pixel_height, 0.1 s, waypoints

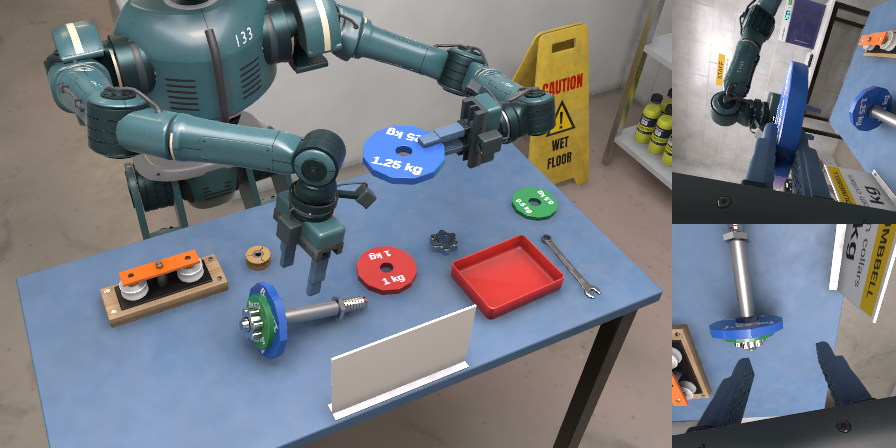R -53 833 763, -15 98 -10, 59 1 -81, 60. L 145 733 942, -91 3 -41, 2 100 2, 14. Base. Camera 1056, 0 69 72, 100 0 0

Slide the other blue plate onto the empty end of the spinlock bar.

R317274165497511503500 L452130347499498502486 B500500500
